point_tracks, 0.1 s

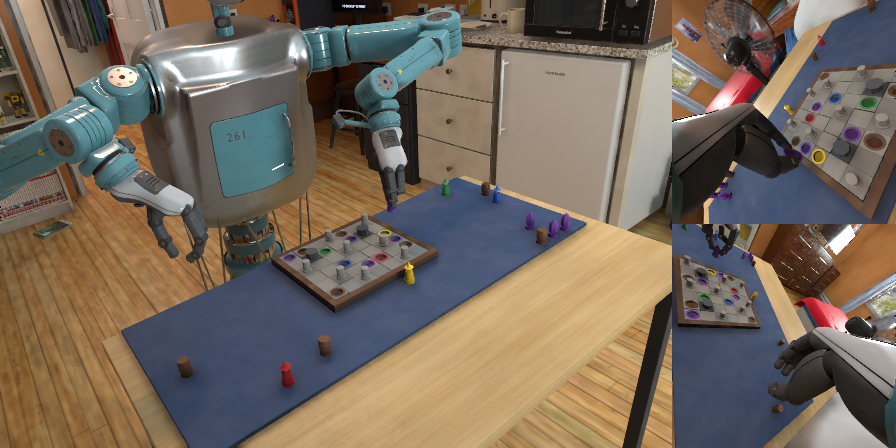R -237 41 805, 10 87 47, 95 5 -30, 21, tips 15 29 124, 24 65 125, 6 65 125. L 111 -50 1042, 11 88 47, -23 -44 87, 3, tips 15 -33 124, 16 -59 126, 6 -44 66. Base. Camera 1341, -11 -87 -48
0: (161.5, 178.7, 0.748)
1: (170.6, 248.7, 0.811)
2: (193.4, 250.3, 0.799)
3: (0.015, 0.029, 0.124)
4: (0.024, 0.065, 0.125)
5: (0.006, 0.065, 0.125)
10: (386.6, 141.0, 0.986)
11: (388.4, 195.6, 1.052)
12: (392.1, 200.3, 1.032)
13: (0.015, -0.033, 0.124)
14: (0.016, -0.059, 0.126)
15: (0.006, -0.044, 0.066)
base: (0.000, 0.000, 0.000)

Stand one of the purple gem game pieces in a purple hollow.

0: (161.7, 178.6, 0.748)
1: (170.8, 248.8, 0.811)
2: (193.3, 250.3, 0.799)
5: (0.006, 0.064, 0.125)
10: (359.0, 149.0, 0.981)
11: (362.8, 203.4, 1.047)
12: (364.9, 207.7, 1.030)
13: (0.016, -0.039, 0.123)
14: (0.016, -0.053, 0.124)
